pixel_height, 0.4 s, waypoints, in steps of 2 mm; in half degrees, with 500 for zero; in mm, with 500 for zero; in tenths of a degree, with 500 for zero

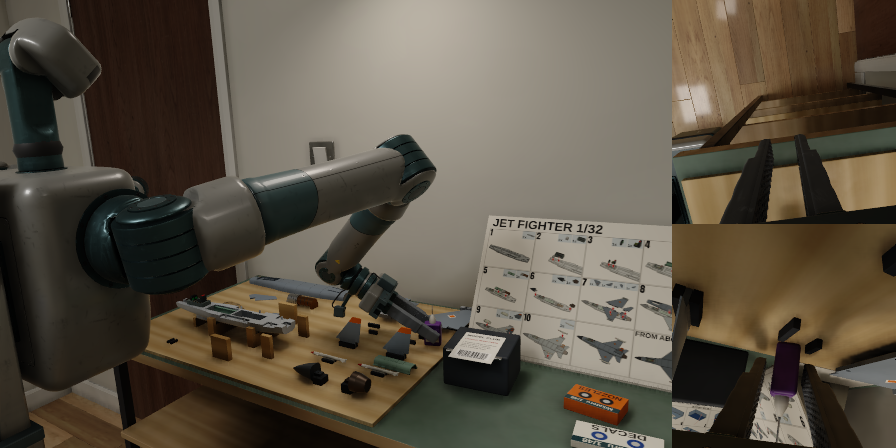R 182 476 1093, 80 56 -24, 29 0 96, 39. L -545 427 1407, 1 100 0, 57 0 82, 24. Base. Camera 1315, -1 20 98, 100 6 0

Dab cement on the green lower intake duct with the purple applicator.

R433330420500500500494 L146283444 B500500500
